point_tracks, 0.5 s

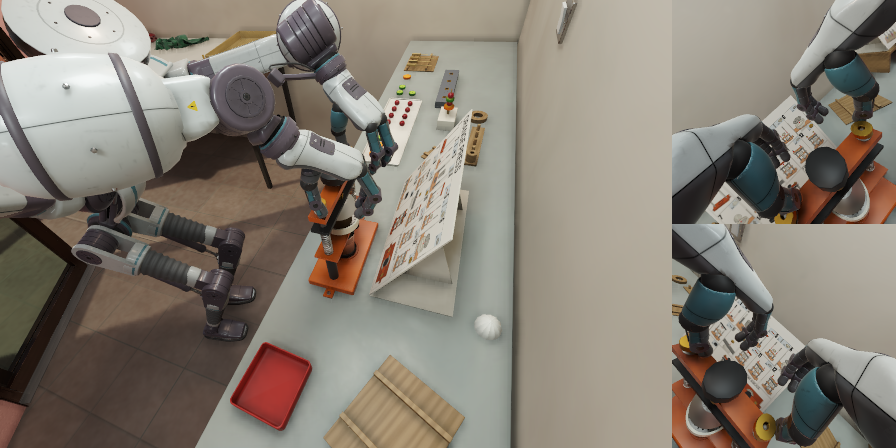R 10 -33 589, 11 66 74, 99 -2 -13, 48, tips 14 23 153, 34 92 155, 10 91 154. L 54 -139 677, 11 66 74, -80 -38 46, 46, tips 28 -25 154, 34 -92 155, 9 -91 154. Base. Camera 697, -11 -66 -74
0: (332.6, 151.2, 0.500)
1: (322.1, 205.6, 0.594)
2: (358.9, 204.6, 0.585)
3: (0.014, 0.023, 0.153)
4: (0.034, 0.092, 0.155)
5: (0.010, 0.091, 0.154)
10: (356.9, 104.4, 0.588)
11: (347.6, 153.1, 0.692)
12: (373.9, 162.0, 0.662)
13: (0.028, -0.025, 0.154)
14: (0.034, -0.092, 0.155)
15: (0.009, -0.091, 0.154)
base: (0.000, 0.000, 0.000)

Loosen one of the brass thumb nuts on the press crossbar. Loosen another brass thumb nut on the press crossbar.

0: (324.4, 140.7, 0.521)
1: (316.5, 194.9, 0.615)
2: (350.4, 193.8, 0.605)
3: (0.025, 0.025, 0.153)
5: (0.010, 0.091, 0.155)
10: (357.9, 95.5, 0.610)
11: (349.0, 144.1, 0.714)
12: (374.5, 152.3, 0.684)
13: (0.017, -0.024, 0.153)
base: (0.000, 0.000, 0.002)
